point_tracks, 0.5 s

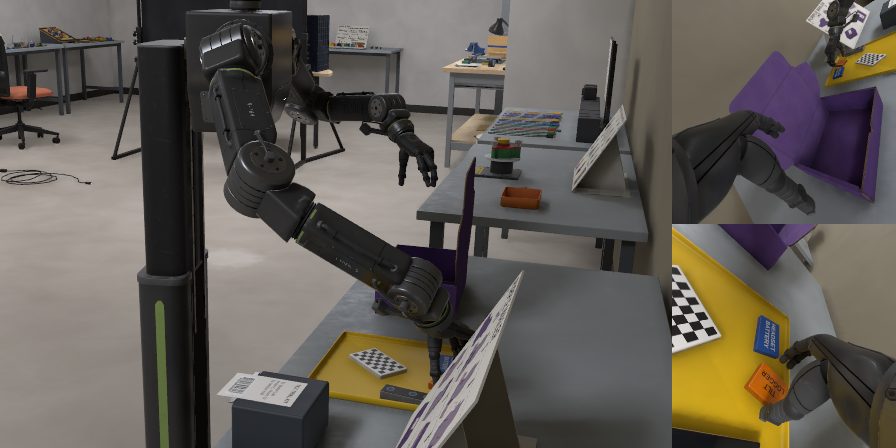R 189 248 1366, 8 98 19, 65 -19 73, 59, tips 12 3 105, 20 75 106, 5 75 105, -8 34 55, -17 33 50. L 184 -97 1884, 8 99 12, -59 -5 80, 81, tips 13 11 103, 20 -89 104, 5 -89 105, -8 -34 55, -18 -33 50. Base. Camera 1458, 2 -96 -27
0: (444.2, 302.7, 1.344)
1: (435.0, 379.6, 1.337)
2: (461.1, 364.2, 1.395)
3: (0.012, 0.003, 0.105)
4: (0.020, 0.075, 0.106)
5: (0.005, 0.075, 0.105)
6: (-0.008, 0.034, 0.055)
7: (-0.017, 0.033, 0.050)
10: (411.1, 128.8, 1.869)
11: (400.5, 180.9, 1.925)
12: (429.8, 181.3, 1.844)
13: (0.013, 0.011, 0.103)
14: (0.020, -0.089, 0.104)
15: (0.005, -0.089, 0.105)
16: (-0.008, -0.034, 0.055)
17: (-0.018, -0.033, 0.050)
base: (0.000, 0.000, 0.000)

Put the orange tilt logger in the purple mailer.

0: (442.7, 314.2, 1.351)
1: (433.9, 390.9, 1.343)
2: (459.7, 375.2, 1.401)
3: (0.013, 0.003, 0.105)
5: (0.006, 0.075, 0.105)
6: (-0.008, 0.034, 0.056)
10: (410.7, 128.7, 1.870)
11: (400.1, 180.8, 1.925)
12: (429.5, 181.1, 1.844)
13: (0.013, 0.010, 0.103)
16: (-0.009, -0.034, 0.055)
17: (-0.018, -0.033, 0.051)
